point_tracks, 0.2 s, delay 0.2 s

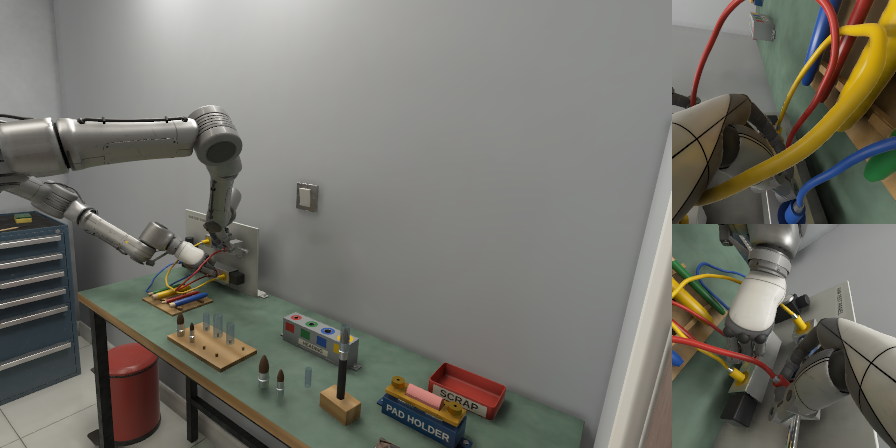R -373 89 1341, 22 84 49, -73 -19 66, 1, tips 18 39 121, 20 63 123, 7 49 68, -11 47 60. L -447 181 1406, 39 58 71, -82 -12 56, 1, tips 18 -38 122, 19 -63 123, 7 -49 67, -11 -47 60. Base. Camera 567, 6 -97 -22
0: (212.5, 219.3, 1.282)
1: (227.4, 249.8, 1.334)
2: (224.0, 248.4, 1.348)
3: (0.018, 0.039, 0.121)
4: (0.020, 0.063, 0.123)
5: (0.007, 0.049, 0.068)
6: (-0.011, 0.047, 0.060)
10: (187.8, 256.2, 1.320)
11: (208.0, 273.2, 1.412)
12: (211.9, 274.3, 1.400)
13: (0.018, -0.038, 0.122)
14: (0.019, -0.063, 0.123)
15: (0.007, -0.049, 0.067)
16: (-0.011, -0.047, 0.060)
base: (0.000, 0.000, 0.000)

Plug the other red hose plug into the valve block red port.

0: (212.4, 219.2, 1.281)
1: (227.1, 249.8, 1.333)
2: (224.0, 248.4, 1.346)
3: (0.016, 0.068, 0.106)
4: (0.025, 0.032, 0.100)
6: (-0.011, 0.046, 0.059)
10: (190.1, 255.6, 1.328)
11: (210.2, 272.5, 1.419)
12: (213.8, 273.6, 1.408)
13: (0.022, -0.071, 0.104)
14: (0.026, -0.034, 0.102)
15: (0.007, -0.048, 0.068)
